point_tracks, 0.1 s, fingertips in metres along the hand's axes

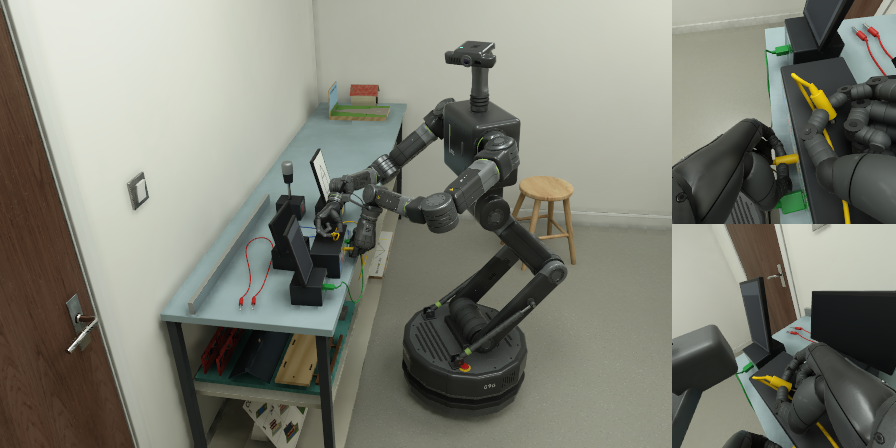R -12 47 1955, 31 87 -39, -92 18 -35, 0, tips 18 35 106, 19 56 108, 7 45 63, -10 43 56, -22 42 51. L 49 95 2028, -39 57 72, -5 -79 61, 0, tips 15 -36 106, 19 -56 108, 7 -45 64, -10 -43 57, -22 -42 51. Base. Camera 1078, -5 -88 -47
0: (320.7, 206.5, 2.002)
1: (334.2, 236.5, 1.959)
2: (328.7, 237.6, 1.952)
3 thumb: (0.018, 0.035, 0.106)
4 index: (0.019, 0.056, 0.108)
5 middle: (0.007, 0.045, 0.063)
6 ring: (-0.010, 0.043, 0.056)
7 little: (-0.022, 0.042, 0.051)
10: (363.8, 230.9, 1.942)
11: (348.8, 247.9, 2.034)
12: (349.1, 252.6, 2.022)
13 thumb: (0.015, -0.036, 0.106)
14 index: (0.019, -0.056, 0.108)
15 middle: (0.007, -0.045, 0.064)
16 ring: (-0.010, -0.043, 0.057)
17 little: (-0.022, -0.042, 0.051)
base: (0.000, 0.000, 0.000)

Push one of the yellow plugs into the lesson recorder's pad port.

0: (320.6, 205.3, 2.001)
1: (334.0, 234.9, 1.955)
2: (328.5, 236.0, 1.948)
3 thumb: (0.021, 0.060, 0.089)
4 index: (0.024, 0.033, 0.091)
7 little: (-0.022, 0.041, 0.051)
10: (362.9, 231.3, 1.940)
11: (348.6, 247.8, 2.035)
12: (348.8, 253.4, 2.020)
13 thumb: (0.018, -0.030, 0.107)
14 index: (0.018, -0.063, 0.108)
15 middle: (0.007, -0.044, 0.074)
16 ring: (-0.010, -0.041, 0.063)
17 little: (-0.022, -0.041, 0.056)
